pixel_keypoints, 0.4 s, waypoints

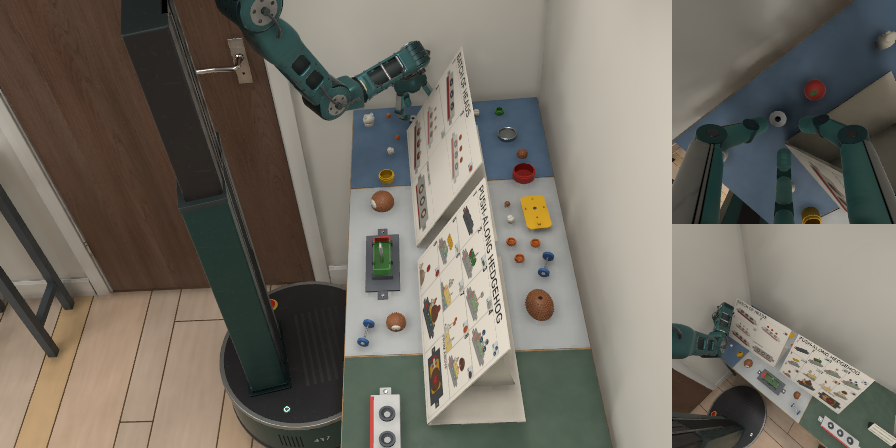R 210 -315 2109, 21 60 77, 39 67 -63, 42, tips 0 -30 152, 25 15 152, -25 15 152. Base. Camera 1417, -12 -67 -73

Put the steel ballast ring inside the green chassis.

R577286515576325514581350510t500500501i501501501m499501501 B500500500
